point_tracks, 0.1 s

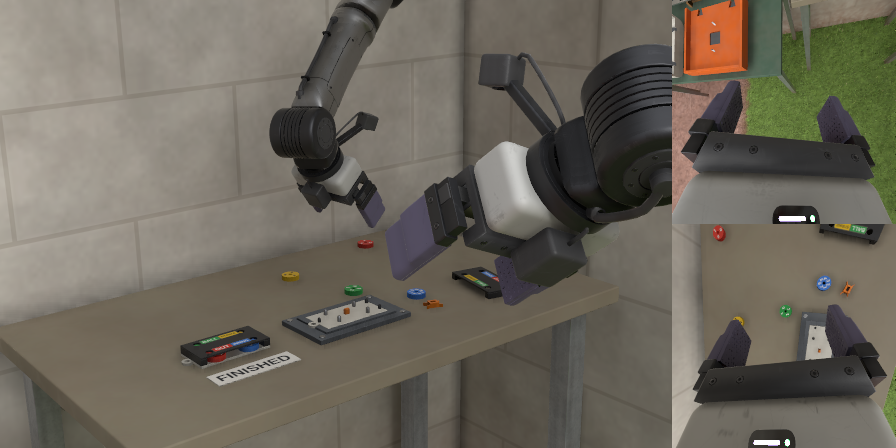R 18 -28 1533, 37 58 72, 77 23 -59, 94. L 89 27 706, -56 49 66, 82 21 54, 94. Base. Camera 566, -3 -96 -28
0: (316.5, 155.8, 1.447)
1: (318.4, 197.1, 1.567)
2: (376.1, 213.3, 1.499)
10: (583.7, 172.6, 0.627)
11: (518.0, 276.0, 0.737)
12: (397.9, 246.0, 0.675)
base: (0.000, 0.000, 0.000)

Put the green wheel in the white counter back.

0: (321.1, 150.7, 1.465)
1: (321.0, 188.1, 1.587)
2: (382.9, 198.0, 1.529)
10: (584.1, 172.1, 0.626)
11: (518.3, 275.7, 0.736)
12: (398.2, 245.6, 0.675)
